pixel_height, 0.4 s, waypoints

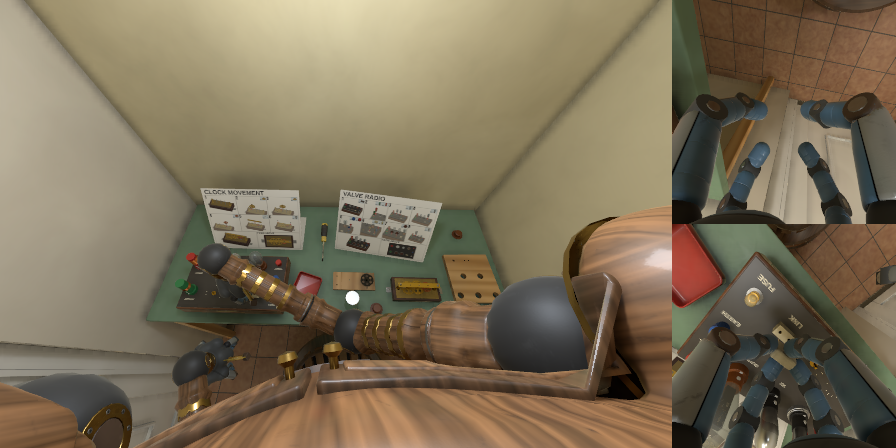R -319 835 249, 0 100 1, -100 0 2, 26, tips 0 -23 178, 14 0 179, 0 23 178, -14 0 178. L -416 956 36, -18 98 12, 78 22 -59, 59, tips 0 40 179, 39 0 179, 0 -39 179, -39 0 179. Base. Camera 991, 0 84 54, 100 0 0

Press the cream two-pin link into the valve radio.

R250290136502502501485t500513493i480500488m500480490r520500488 L220357034500500500501t500500500i500500500m500500500r500500500 B500500500
